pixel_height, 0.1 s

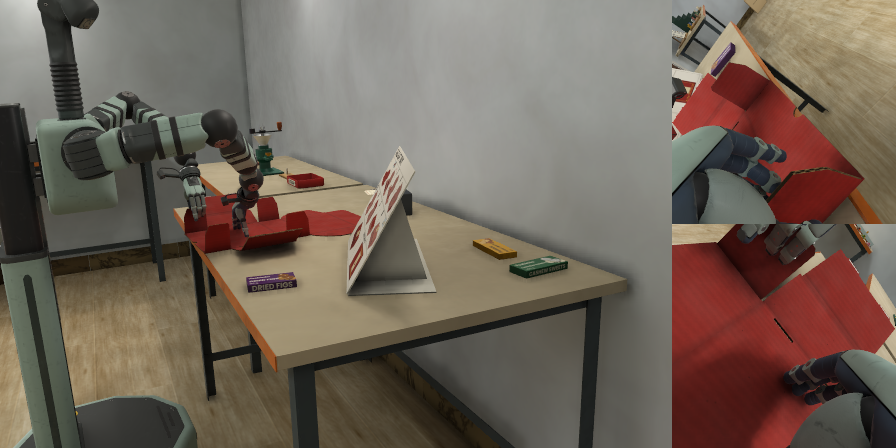R -312 458 1789, -1 100 4, -45 -4 89, 81, tips 13 -13 102, 18 89 104, 4 88 104, -11 90 102. L -464 413 1838, 0 100 0, -45 0 89, 40, tips 13 -18 105, 18 -86 105, 3 -55 105, -10 -53 102. Base. Camera 470, -1 25 97, 100 5 0

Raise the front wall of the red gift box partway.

R241233000498500500500t500504501i500500500m499502502r500500500 L193214057500500500495t500496500i500499500m500505500r500504500 B500500500
